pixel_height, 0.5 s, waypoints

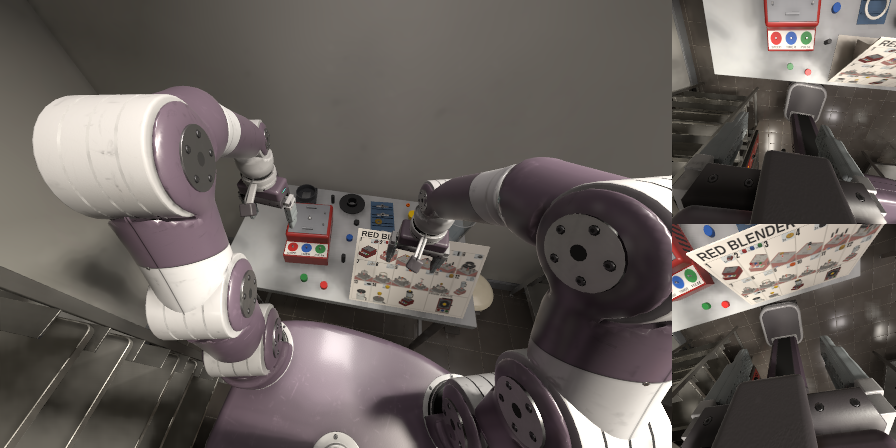R 181 550 292, 0 100 0, 96 0 -28, 94. L -156 500 387, 0 100 0, 96 0 -28, 94. Base. Camera 961, 0 81 59, 100 0 0

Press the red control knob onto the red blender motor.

R409259411500500500500 L272215460 B590615530
